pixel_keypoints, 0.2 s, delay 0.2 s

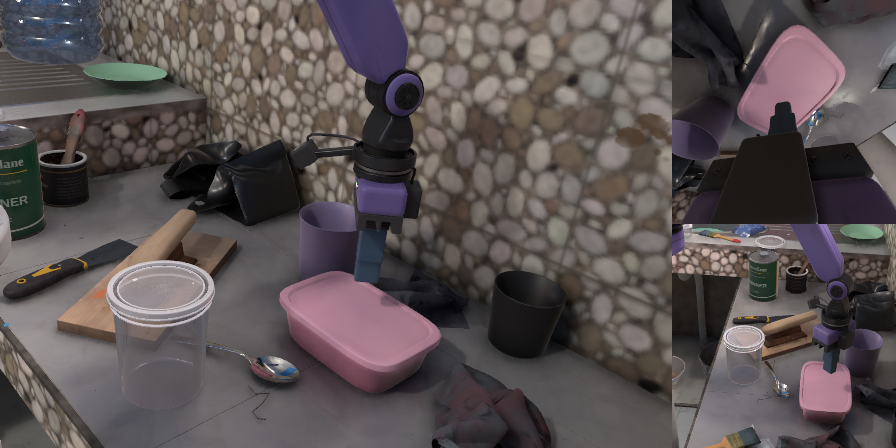R 37 55 740, -11 90 42, 1 42 -91, 0. Camera 474, 11 -90 -42

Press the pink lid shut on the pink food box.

R542434502529565505529581499
